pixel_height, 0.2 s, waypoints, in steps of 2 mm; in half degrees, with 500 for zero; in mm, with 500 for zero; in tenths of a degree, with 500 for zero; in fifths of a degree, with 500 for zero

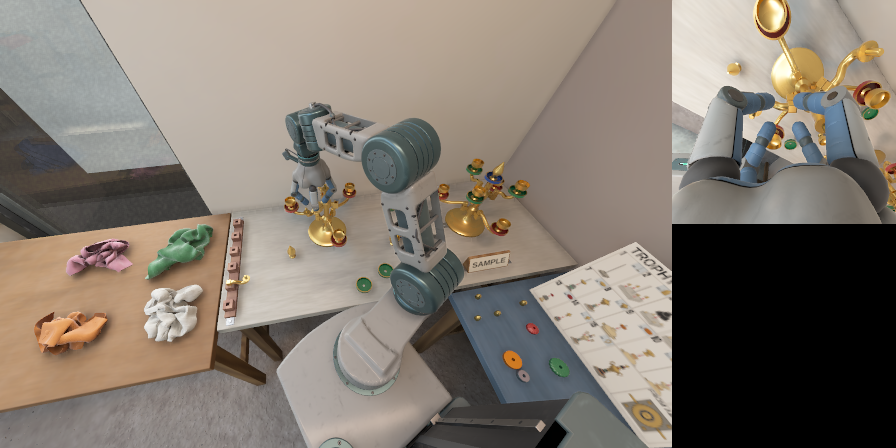R -69 549 552, 3 100 4, 99 -3 12, 41, tips 0 -30 158, 30 0 158, 0 30 158, -30 0 157. Base. Head -33 51. Camera 1549, 0 77 63, 100 0 0

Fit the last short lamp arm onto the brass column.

R304198513500472500499t500500500i500500500m500500500r500500500 B500500500 E500500
